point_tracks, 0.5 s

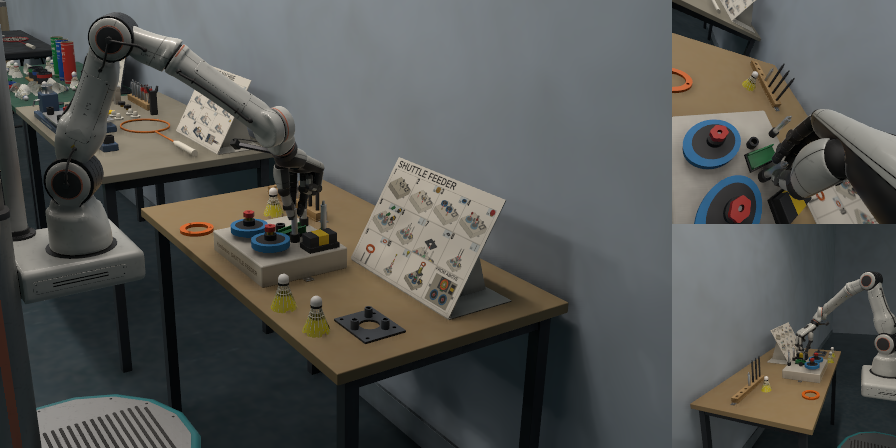R -111 -36 2205, 3 94 35, 37 -34 87, 8, tips 21 51 177, 34 79 178, 9 80 178, -14 61 80, -31 59 72. Base. Camera 875, 0 -94 -35
0: (290.4, 164.9, 2.163)
1: (290.5, 210.8, 2.193)
2: (294.8, 207.3, 2.217)
3: (0.021, 0.051, 0.177)
4: (0.034, 0.079, 0.178)
5: (0.009, 0.080, 0.178)
6: (-0.014, 0.061, 0.080)
7: (-0.031, 0.059, 0.072)
base: (0.000, 0.000, 0.000)

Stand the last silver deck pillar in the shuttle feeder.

0: (290.4, 165.0, 2.163)
1: (289.0, 212.0, 2.185)
2: (296.3, 206.3, 2.226)
3: (0.021, 0.042, 0.177)
4: (0.034, 0.091, 0.179)
5: (0.009, 0.091, 0.178)
6: (-0.014, 0.058, 0.086)
7: (-0.031, 0.057, 0.079)
